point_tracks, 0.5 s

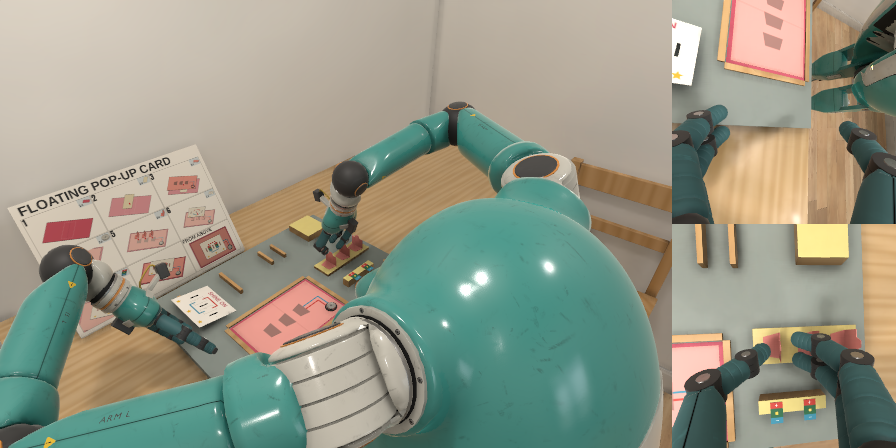R -10 50 1028, -16 59 79, 69 -50 52, 20, tips 0 -22 146, 12 15 146, -12 16 146. L -253 205 760, 63 59 51, 63 -1 -78, 110, tips 0 65 146, 12 -63 147, -12 -63 147. Base. Camera 1528, -3 -83 -55
0: (339.2, 213.3, 0.933)
1: (324.8, 248.4, 1.018)
2: (336.4, 239.5, 1.038)
3: (0.000, -0.022, 0.146)
4: (0.012, 0.015, 0.146)
5: (-0.012, 0.016, 0.146)
10: (133.5, 305.2, 0.699)
11: (207.1, 346.1, 0.710)
12: (179.5, 331.7, 0.811)
13: (0.000, 0.065, 0.146)
14: (0.012, -0.063, 0.147)
15: (-0.012, -0.063, 0.147)
base: (0.000, 0.000, 0.000)

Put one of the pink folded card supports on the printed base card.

0: (338.3, 219.0, 0.937)
1: (325.8, 251.4, 1.026)
2: (334.1, 245.1, 1.040)
3: (0.000, -0.014, 0.144)
4: (0.012, 0.012, 0.146)
5: (-0.012, 0.013, 0.146)
10: (133.6, 305.2, 0.700)
11: (207.2, 346.1, 0.710)
12: (179.6, 331.7, 0.811)
15: (-0.012, -0.062, 0.147)
